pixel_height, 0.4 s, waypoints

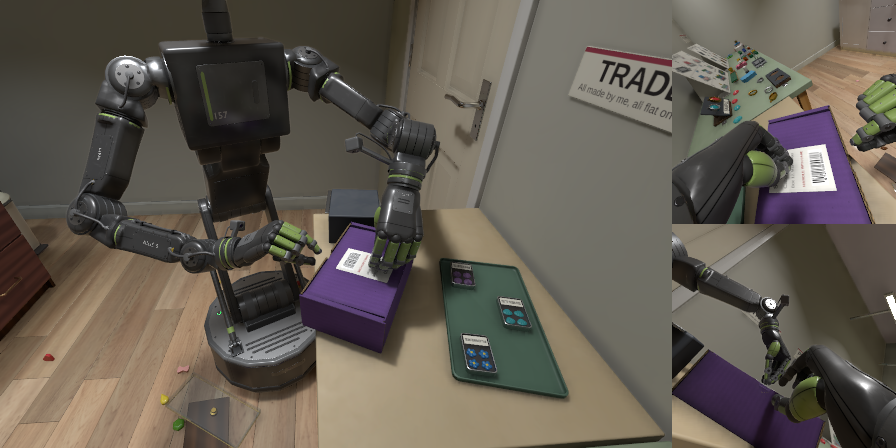R -46 397 476, 91 39 -14, 38 -92 -8, 5, tips 15 32 124, 16 61 125, 7 43 74, -10 40 66, -21 39 60. L 72 387 451, -22 98 1, 7 1 100, 0, tips 13 -48 123, 20 -53 126, 4 -52 125, -13 -50 121, -27 -53 109. Base. Camera 481, 0 56 83, 100 0 0

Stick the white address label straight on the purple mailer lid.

R311271051499500500501t500500500i500500500m500500500r500500500l500500499 L374260090501500501500t503493496i502506498m499502499r500499501 B500500500
